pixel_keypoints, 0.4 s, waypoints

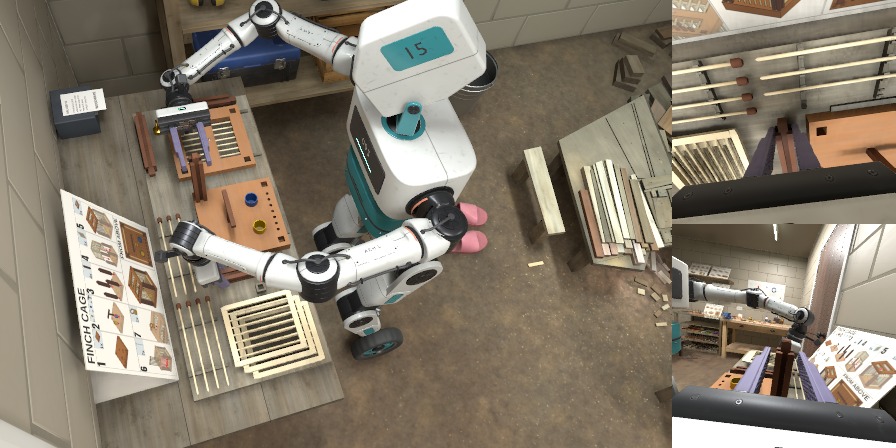R -344 -151 1468, 32 85 -42, -94 22 -26, 50. L -290 135 1524, 12 40 91, -31 -85 42, 30. Base. Camera 2328, 12 -47 -87

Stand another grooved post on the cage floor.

R348301520377359549352368540 L387509440384541434385552442 B500500500
